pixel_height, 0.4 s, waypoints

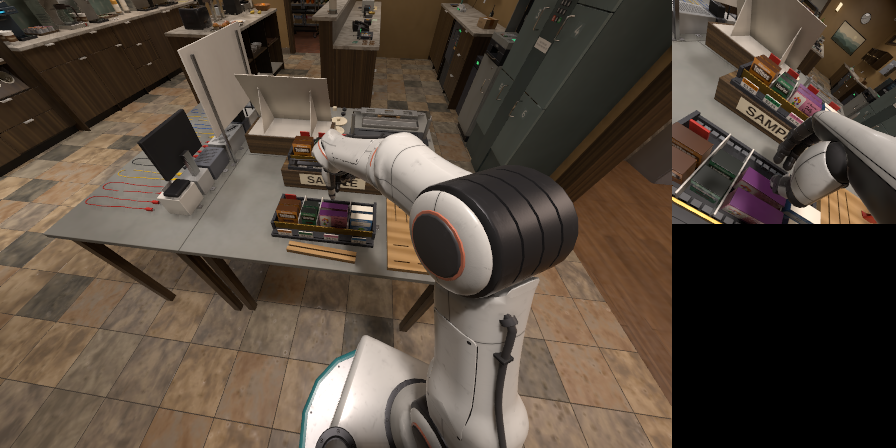R -9 568 622, 0 100 1, 14 -1 99, 18, tips 22 47 177, 34 86 178, 9 86 178, -14 57 94, -30 55 85. Base. Camera 712, 0 77 63, 100 0 0

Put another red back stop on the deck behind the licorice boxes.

R373199145501500499501t500500500i500500500m500500500r500500500l500500500 B500500500
